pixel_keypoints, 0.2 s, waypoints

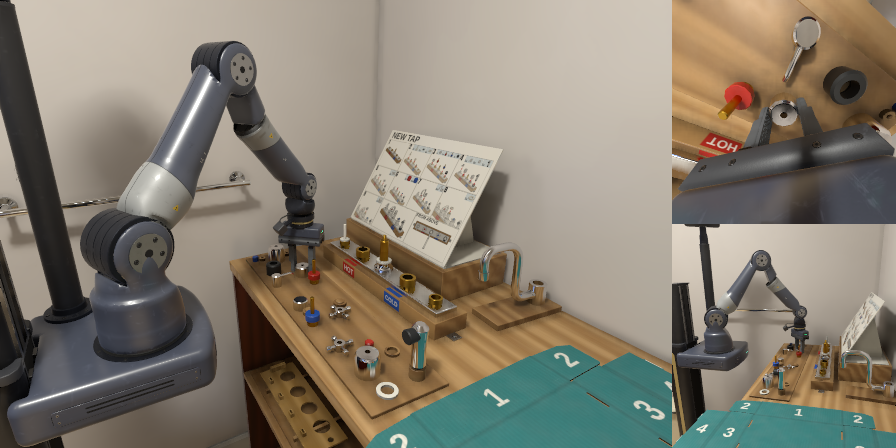R -89 115 1110, 1 94 34, -97 -8 24, 38. Base. Camera 510, -1 -94 -34

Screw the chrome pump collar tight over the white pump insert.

R464493497470557501463556493 B500500500
